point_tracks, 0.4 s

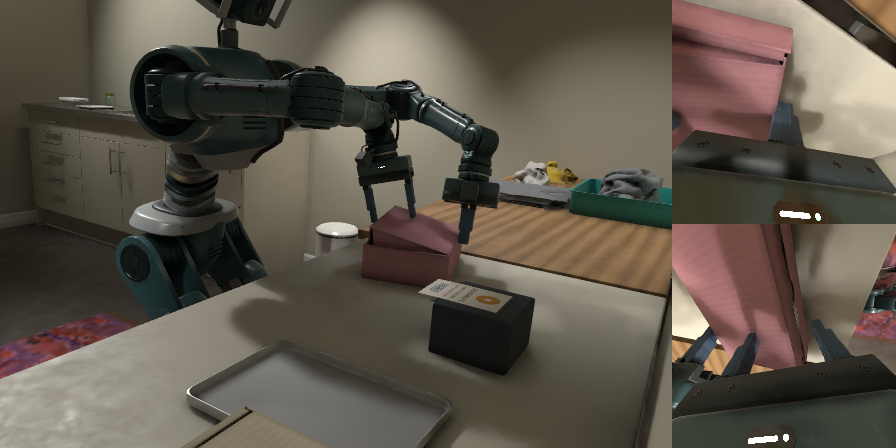R 123 -21 1195, 18 97 15, -93 12 35, 75. L 267 30 1156, -17 98 -5, 93 15 -32, 0. Base. Camera 1157, 5 -97 -24
0: (382.4, 158.6, 1.176)
1: (413.3, 210.7, 1.178)
2: (371.0, 216.2, 1.212)
10: (472.1, 181.1, 1.162)
11: (467.7, 238.1, 1.153)
12: (458.1, 236.6, 1.159)
base: (0.000, 0.000, 0.000)

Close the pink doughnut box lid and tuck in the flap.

0: (393.0, 165.9, 1.172)
1: (411.0, 223.4, 1.186)
2: (368.3, 218.5, 1.214)
10: (472.1, 181.0, 1.162)
11: (468.5, 238.2, 1.152)
12: (456.9, 236.3, 1.160)
